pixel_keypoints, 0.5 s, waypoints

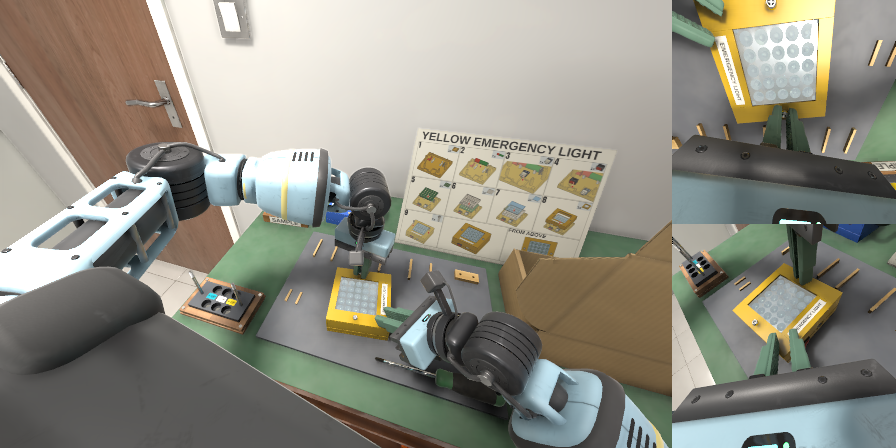R 96 178 501, -51 10 85, 74 -44 50, 16. L 56 105 589, 0 75 66, -88 -31 36, 8. Base. Camera 1416, 0 -75 -66

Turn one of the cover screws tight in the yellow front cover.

R601663510543649509555632509 L528509501516566494532568507
